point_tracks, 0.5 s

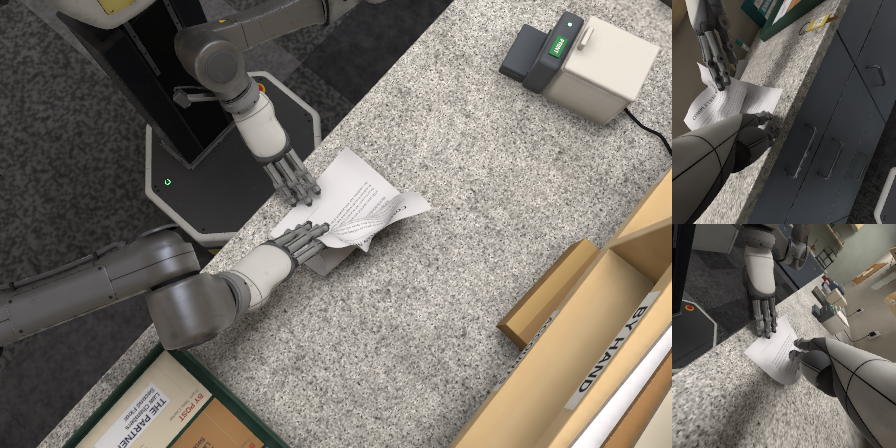R -96 93 869, 12 38 92, 62 -75 23, 38, tips 31 105 101, 28 152 109, 5 166 110, -19 157 105. L -105 -137 1014, 22 1 98, -44 -89 11, 40, tips 30 -105 101, 29 -156 104, 4 -166 109, -19 -156 105. Camera 953, -1 -23 -97
0: (254.8, 257.2, 0.759)
1: (262.2, 296.3, 0.862)
2: (285.9, 268.0, 0.875)
3: (0.031, 0.105, 0.101)
4: (0.028, 0.152, 0.109)
5: (0.005, 0.166, 0.110)
6: (-0.019, 0.157, 0.105)
10: (253.7, 137.7, 0.897)
11: (270.6, 134.1, 1.017)
12: (284.5, 162.8, 1.010)
13: (0.030, -0.105, 0.101)
14: (0.029, -0.156, 0.104)
15: (0.004, -0.166, 0.109)
16: (-0.019, -0.156, 0.105)

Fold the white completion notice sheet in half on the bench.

0: (279.6, 275.4, 0.749)
1: (284.2, 312.7, 0.852)
2: (307.7, 283.9, 0.865)
4: (0.029, 0.155, 0.105)
6: (-0.019, 0.156, 0.105)
10: (254.1, 138.2, 0.897)
11: (270.9, 134.4, 1.017)
12: (284.6, 162.6, 1.011)
13: (0.030, -0.104, 0.102)
14: (0.030, -0.155, 0.104)
15: (0.004, -0.164, 0.111)
16: (-0.019, -0.157, 0.105)
